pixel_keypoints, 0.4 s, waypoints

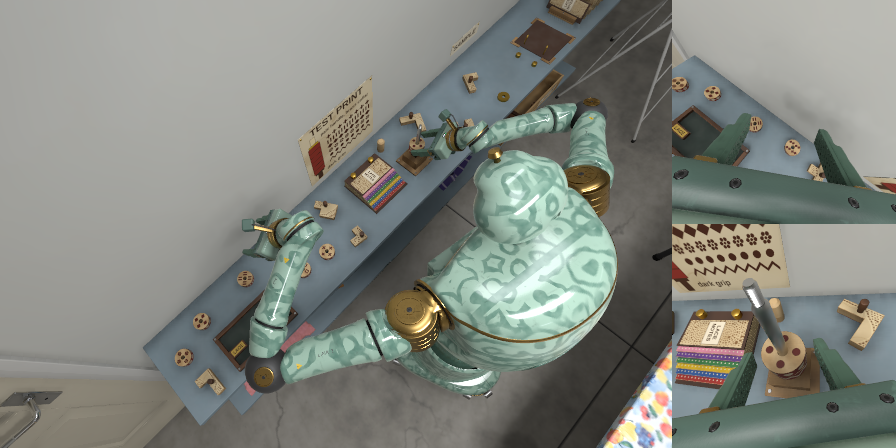R 272 -259 1247, -61 -8 79, 49 -82 30, 67. L -202 32 963, -62 7 78, 31 -89 33, 75. Base. Camera 1182, -9 -38 -92

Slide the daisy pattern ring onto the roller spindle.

R631370489592384494606356491 L421536544402522533393569534 B500500500
